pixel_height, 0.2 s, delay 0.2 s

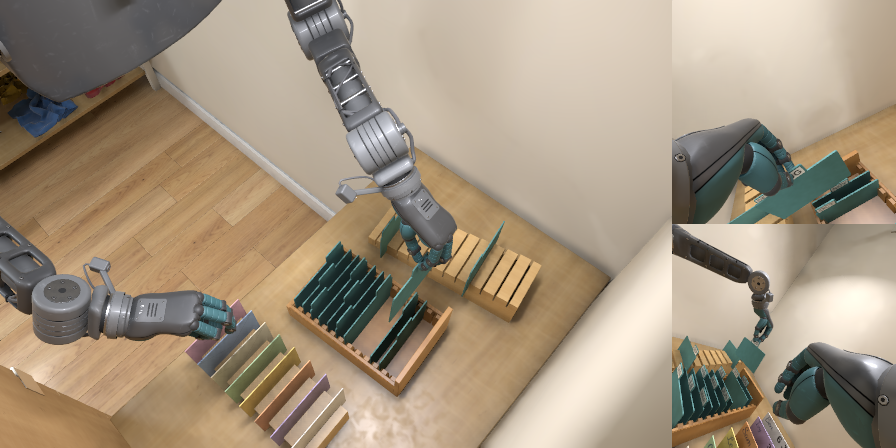R -228 763 284, 50 87 0, 87 -50 1, 10, tips 15 34 124, 24 59 125, 6 59 126, -10 40 66. L 92 789 400, -1 99 -11, -78 6 62, 0, tips 15 -40 124, 24 -53 125, 6 -53 125, -10 -42 56. Base. Camera 1063, -6 86 51, 100 7 0

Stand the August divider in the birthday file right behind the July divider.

R220323300500500500499t500501500i500500500m500500500r500500500 L383272250498501502501t501490496i499505498m499506497r500500501 B500500500
